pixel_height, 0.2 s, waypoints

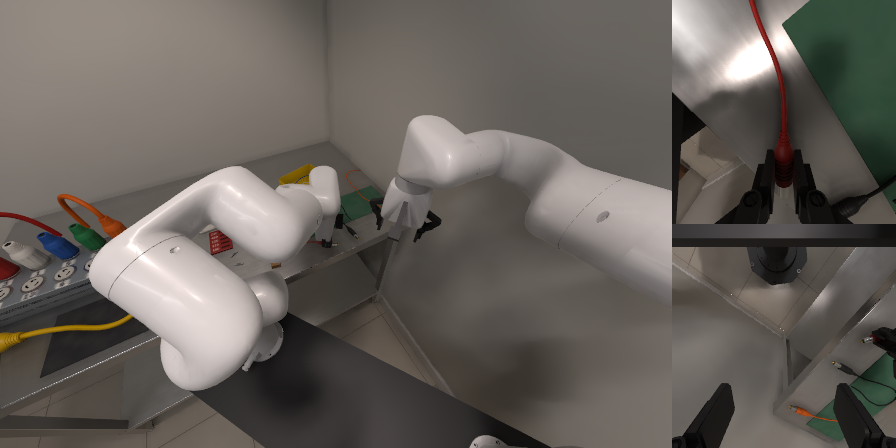R 163 444 386, 0 100 0, -90 0 43, 89. L -32 614 486, 0 100 0, 12 0 99, 16. Camera 652, 0 74 67, 100 0 0

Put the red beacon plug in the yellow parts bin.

L326232061501497500484
